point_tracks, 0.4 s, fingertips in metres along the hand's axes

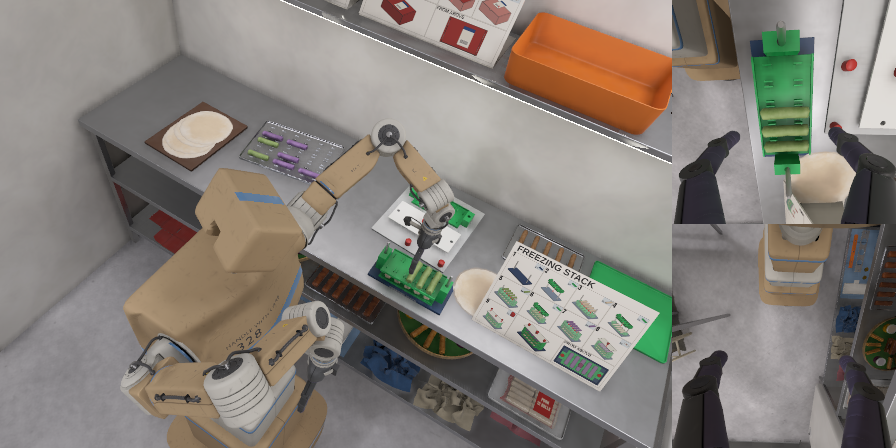R -41 377 1200, -9 62 78, 52 -63 57, 126, tips 0 -74 146, 0 74 147. L 265 104 1569, -9 62 78, 53 -63 57, 104, tips 0 60 146, 0 -60 147. Base. Camera 1414, 9 -62 -78
0: (321.5, 359.9, 1.106)
1: (300.6, 406.0, 1.158)
2: (333.8, 356.4, 1.241)
3 thumb: (0.000, -0.074, 0.146)
4 index: (0.000, 0.074, 0.147)
10: (428.4, 233.0, 1.476)
11: (427.9, 243.4, 1.604)
12: (410.6, 269.7, 1.535)
13 thumb: (0.000, 0.060, 0.146)
14 index: (0.000, -0.060, 0.147)
base: (0.000, 0.000, 0.000)

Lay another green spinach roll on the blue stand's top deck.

0: (321.5, 359.8, 1.107)
1: (300.6, 405.9, 1.158)
2: (333.9, 356.4, 1.242)
10: (430.8, 227.7, 1.456)
11: (429.9, 238.5, 1.585)
12: (412.5, 265.1, 1.514)
